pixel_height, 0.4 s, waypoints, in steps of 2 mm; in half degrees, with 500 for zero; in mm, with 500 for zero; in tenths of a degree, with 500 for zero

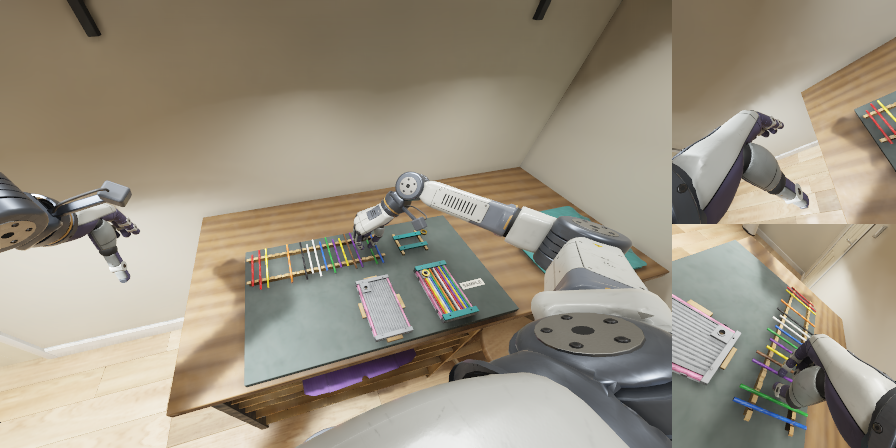R 89 559 460, -1 100 2, -99 0 -17, 1, tips 15 35 124, 16 59 126, 6 44 74, -10 41 66, -22 39 60. L -391 361 284, 0 100 0, 42 0 -91, 96, tips 15 12 123, 21 -106 124, 4 -106 125, -13 -107 122, -28 -104 102. Base. Camera 1430, 0 71 70, 100 0 0

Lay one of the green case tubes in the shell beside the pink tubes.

R366235428497498499500t500500500i500500500m500500500l500500500 L126250534 B500500500
